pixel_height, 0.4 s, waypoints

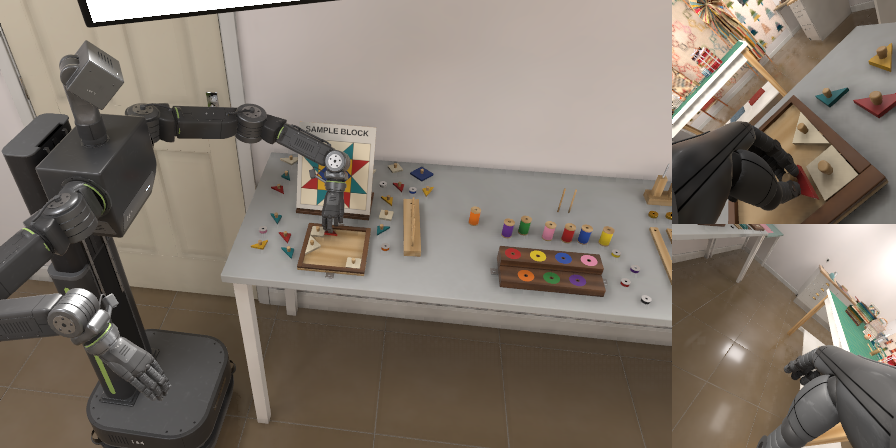R -389 980 678, 0 100 0, 93 0 -35, 81, tips 13 -10 103, 18 89 104, 3 90 105, -11 90 102, -24 88 86. L -31 1158 1345, 0 100 0, 16 0 99, 4, tips 12 -30 105, 20 -45 105, 5 -47 106, -8 -35 49, -18 -34 45. Base. Camera 1200, -1 65 76, 100 1 0

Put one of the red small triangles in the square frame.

R144379219500500500500t500500500 L328229030500500500496t500492498i499502499m500504498r500500500l500500500 B500500500
